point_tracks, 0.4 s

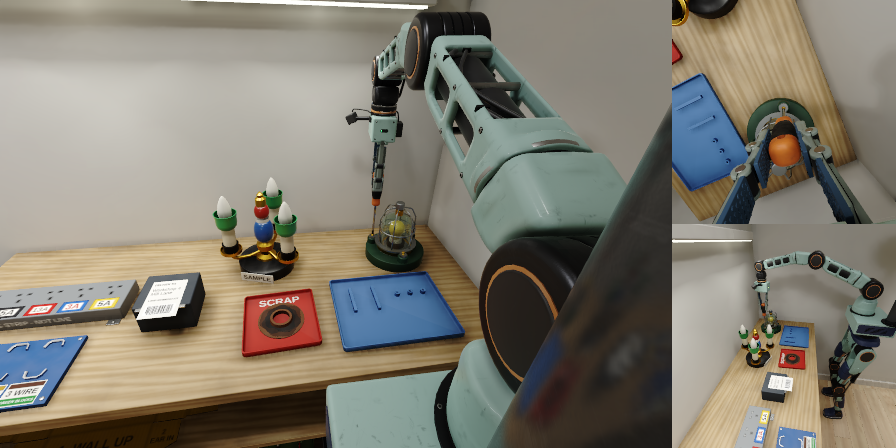R 115 -121 886, -2 86 51, 1 -51 86, 31. Base. Camera 580, 2 -86 -51
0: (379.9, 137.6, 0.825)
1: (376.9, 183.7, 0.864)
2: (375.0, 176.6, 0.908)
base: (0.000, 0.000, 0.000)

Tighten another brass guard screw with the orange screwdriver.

0: (380.5, 139.0, 0.828)
1: (373.9, 182.0, 0.884)
2: (379.3, 180.5, 0.894)
